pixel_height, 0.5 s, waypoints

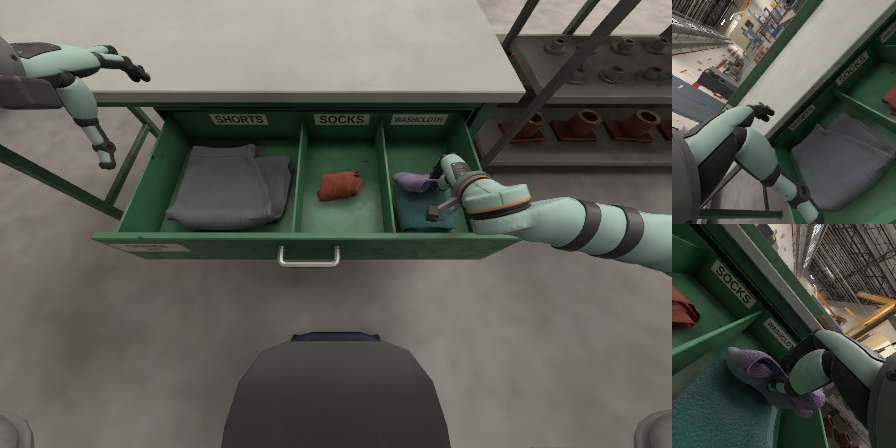R 226 421 310, 0 94 35, 0 -35 94, 6, tips 11 22 105, 18 40 105, 4 41 105. L -266 211 244, 0 100 9, 2 9 -100, 81, tips 13 31 89, 18 -110 90, 3 -110 91. Base. Head 0 45. Camera 547, 0 91 42, 100 0 0

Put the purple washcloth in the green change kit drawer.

R433190110483501500494t507545476i497475484m502485491 L132122336t499501500i500500500m500500500 B500500500
